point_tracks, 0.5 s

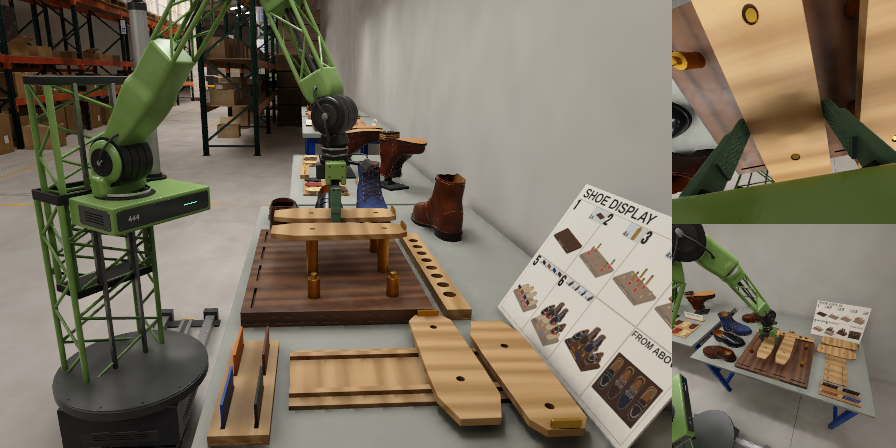R -3 -23 1234, 0 96 30, 6 30 -95, 95. Base. Camera 467, 1 -96 -29
0: (333.7, 165.6, 1.198)
1: (332.3, 207.5, 1.289)
2: (334.9, 220.5, 1.178)
base: (0.000, 0.000, 0.000)

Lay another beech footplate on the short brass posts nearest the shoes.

0: (336.1, 153.7, 1.177)
1: (333.5, 197.2, 1.268)
2: (338.5, 209.4, 1.158)
